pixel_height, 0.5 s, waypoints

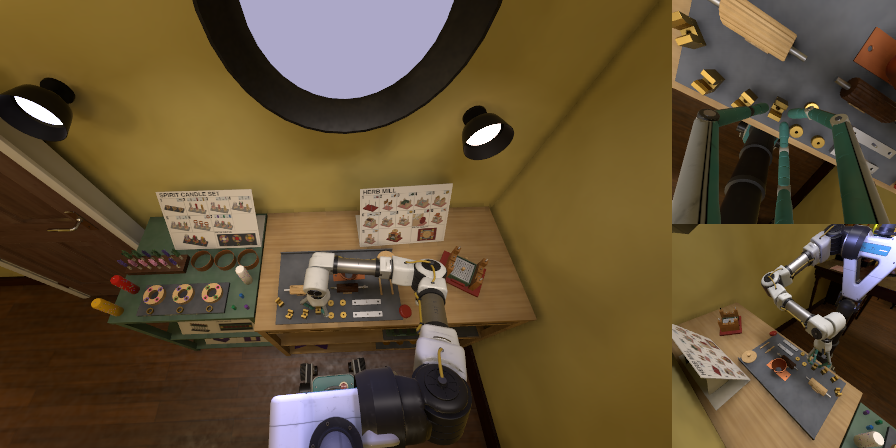R -66 1128 315, 0 100 0, 100 0 3, 27, tips 0 -33 200, 12 7 200, -11 7 199. Base. Camera 1184, 0 84 54, 100 0 0

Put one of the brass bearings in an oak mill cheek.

R321309016500499500499t500500500i500500500m500500500 B500500500
